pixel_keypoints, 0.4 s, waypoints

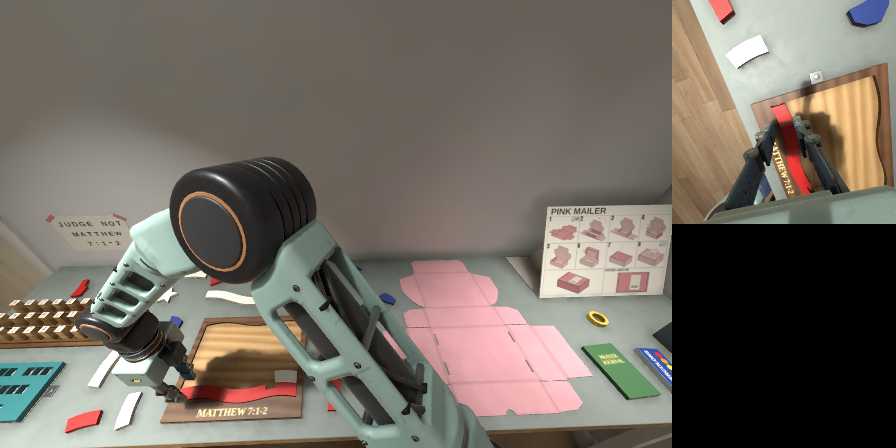R -344 361 555, 0 80 61, 0 -61 80, 33. Base. Camera 1491, 0 -80 -60

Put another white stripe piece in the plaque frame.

R324701501341759501352719501 B493549500
